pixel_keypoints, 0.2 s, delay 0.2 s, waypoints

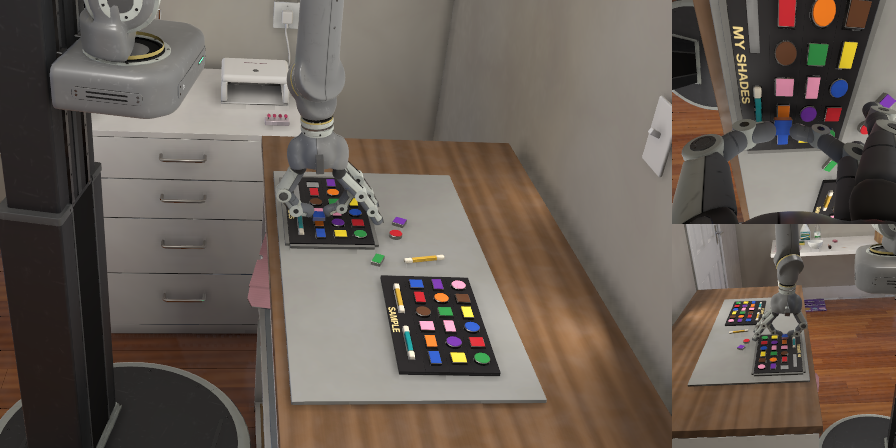R -32 -20 1688, 1 85 52, 100 -5 6, 16, tips 0 -22 158, 30 108 169, 0 17 160, -30 109 169. Base. Camera 899, 8 -85 -52

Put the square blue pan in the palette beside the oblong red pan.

R476354570473434568483433567t500503499i500500500m500497497r500500500 B501500500
